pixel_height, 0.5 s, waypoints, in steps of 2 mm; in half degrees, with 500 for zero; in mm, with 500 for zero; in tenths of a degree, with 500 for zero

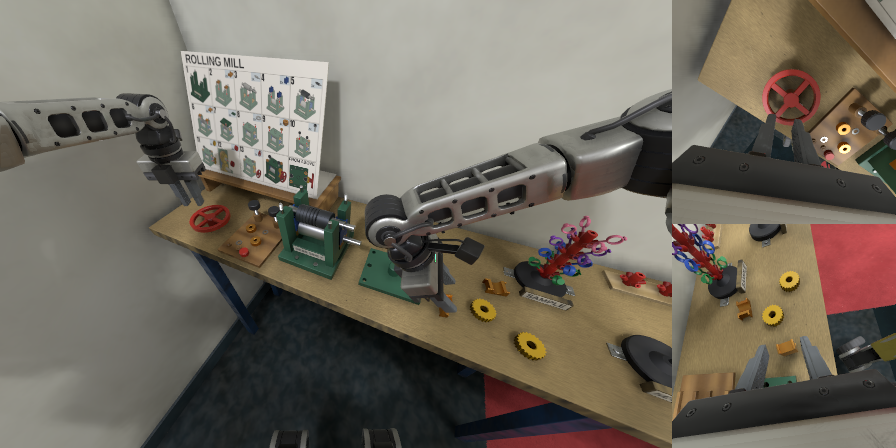R 207 379 209, 64 76 -12, -28 9 -96, 45. L -363 351 449, 0 100 0, 100 0 1, 24. Base. Camera 1292, 0 70 72, 100 0 0

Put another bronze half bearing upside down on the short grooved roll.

R446291457488489494500 L191199471 B500500500
